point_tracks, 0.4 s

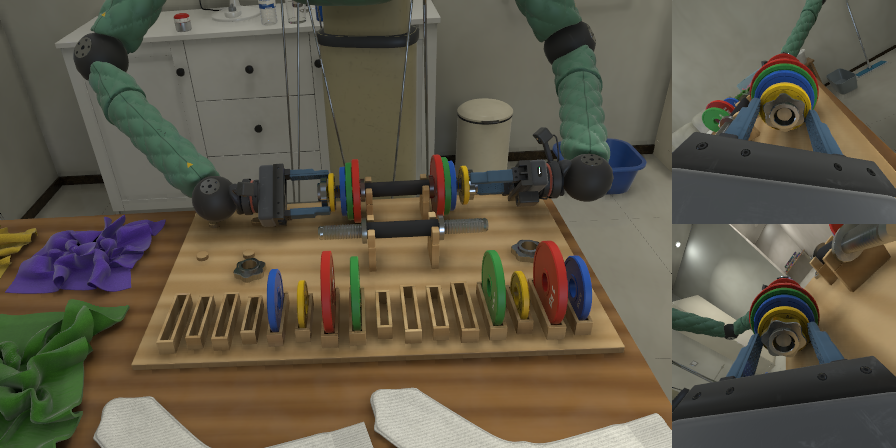R -24 -60 1100, 100 -5 -6, 3 94 -34, 64. L 258 -75 1085, -100 5 6, 7 22 97, 64. Camera 613, -7 -84 -54
0: (259.9, 195.2, 1.106)
1: (321.9, 171.5, 1.114)
2: (323.0, 212.2, 1.086)
10: (537.7, 179.5, 1.078)
11: (469.0, 189.3, 1.126)
12: (476.4, 176.5, 1.044)

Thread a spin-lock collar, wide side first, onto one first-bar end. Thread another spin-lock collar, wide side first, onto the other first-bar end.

0: (260.8, 194.6, 1.106)
1: (324.4, 183.4, 1.138)
2: (322.5, 199.8, 1.062)
10: (538.7, 180.0, 1.078)
11: (469.6, 173.9, 1.122)
12: (477.8, 193.1, 1.048)
